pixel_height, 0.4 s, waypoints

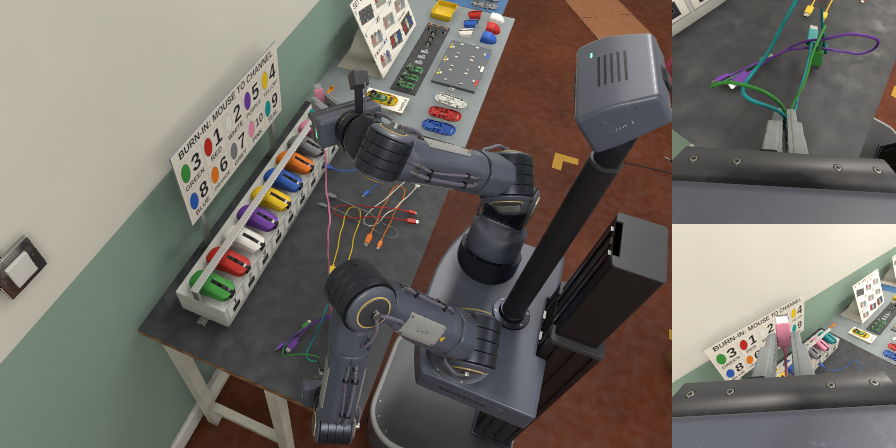R -12 578 722, -41 29 87, 91 0 42, 15. L -2 1129 453, -8 64 76, 99 0 10, 3. Base. Camera 1187, 2 79 61, 100 -2 0

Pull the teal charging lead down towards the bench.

R324088559483542496485 L320380066497508500497 B500500500
